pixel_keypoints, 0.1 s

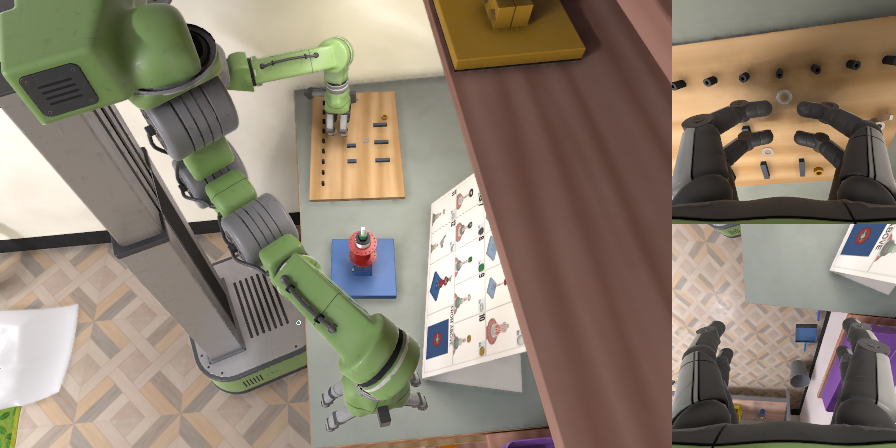R 60 284 764, 5 53 85, 98 -19 7, 126, tips 18 -74 147, 18 74 147, -18 74 147, -18 -74 147. L 11 -279 1389, 5 53 85, 13 -84 52, 24, tips 18 20 131, 18 -20 131, -18 -19 131, -18 19 130. Base. Camera 1062, -5 -53 -85

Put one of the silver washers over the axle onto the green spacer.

R539737500492780500581750500 L501313510504353508502367511t500501500i500500500m500500500r500500500 B500500500
